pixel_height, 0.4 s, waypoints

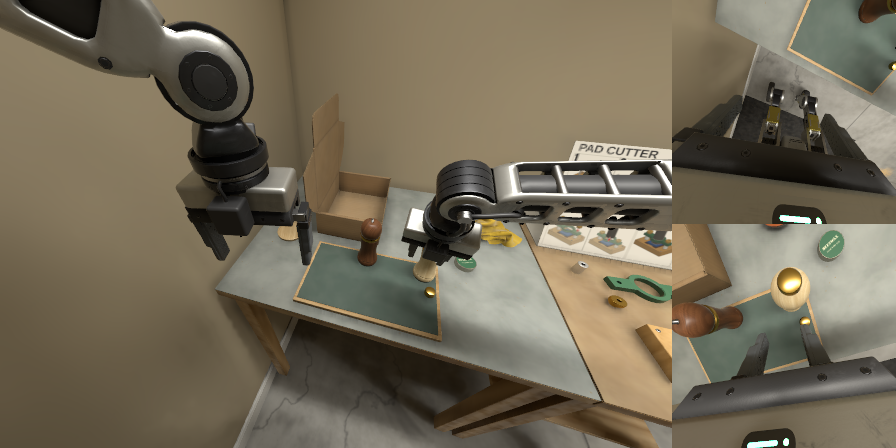R 185 356 296, 12 95 30, 92 0 -39, 45. L -101 240 204, 0 100 0, 100 0 -7, 110. Base. Camera 507, 0 67 74, 100 0 0

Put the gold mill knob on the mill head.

R438281090510482496500 L263251268 B500500500
